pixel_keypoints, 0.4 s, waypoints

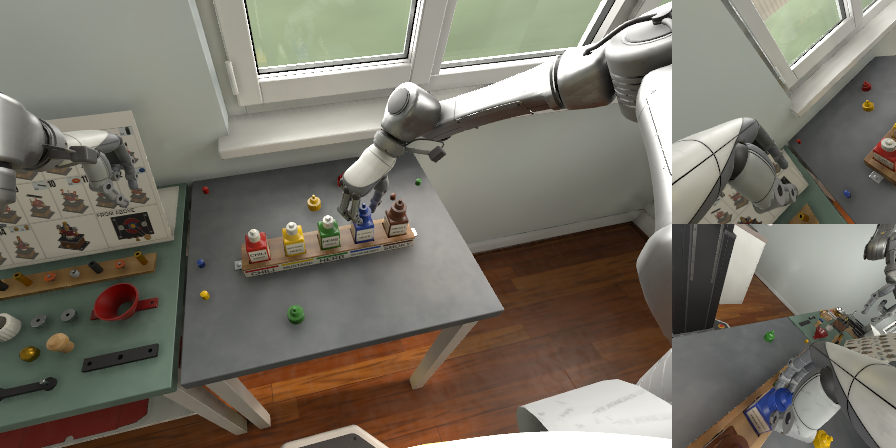R 60 -24 718, 1 63 78, -83 44 -34, 27, tips 15 27 134, 26 69 135, 6 71 135, -11 47 60. L -358 -57 565, 0 63 78, 2 78 -63, 13, tips 15 -30 134, 16 -71 135, 7 -47 80, -11 -44 71. Base. Head -13 51. Camera 656, 0 -63 -78

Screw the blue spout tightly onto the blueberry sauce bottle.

R530422504533486486519480519t498521494i498490497m500490496r500500500 L250361500287462497296437503t500500500i501501500m500500500r500500499 B500500500
